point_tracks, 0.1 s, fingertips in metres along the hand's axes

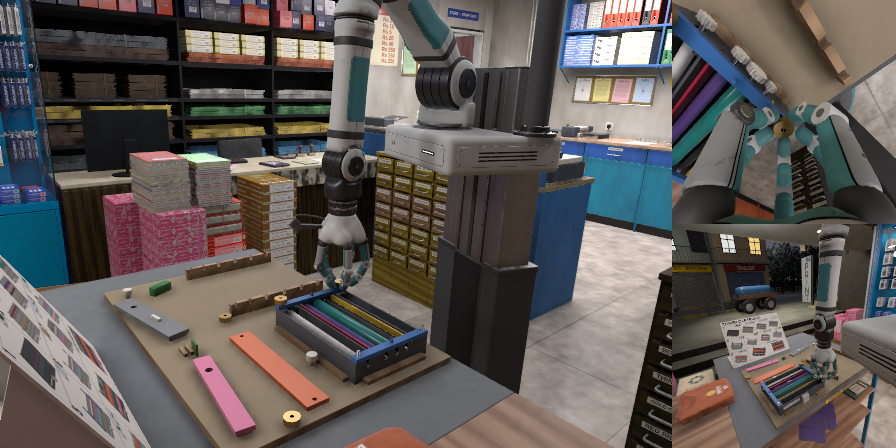R 10 120 1064, -2 96 27, 84 -13 52, 29, tips 0 -23 147, 22 -7 147, 14 19 146, -13 18 146, -21 -7 147. Base. Camera 485, 2 -96 -27
0: (341.1, 225.1, 1.031)
1: (330.0, 280.6, 1.051)
2: (349.2, 276.3, 1.077)
3 thumb: (0.000, -0.023, 0.147)
4 index: (0.022, -0.007, 0.147)
5 middle: (0.014, 0.019, 0.146)
6 ring: (-0.013, 0.018, 0.146)
7 little: (-0.021, -0.007, 0.147)
base: (0.000, 0.000, 0.000)

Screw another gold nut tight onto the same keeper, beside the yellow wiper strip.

0: (341.5, 225.5, 1.031)
1: (331.7, 280.6, 1.053)
2: (348.4, 277.0, 1.075)
3 thumb: (0.000, -0.018, 0.147)
4 index: (0.017, -0.006, 0.147)
5 middle: (0.011, 0.015, 0.146)
6 ring: (-0.011, 0.015, 0.146)
7 little: (-0.017, -0.006, 0.147)
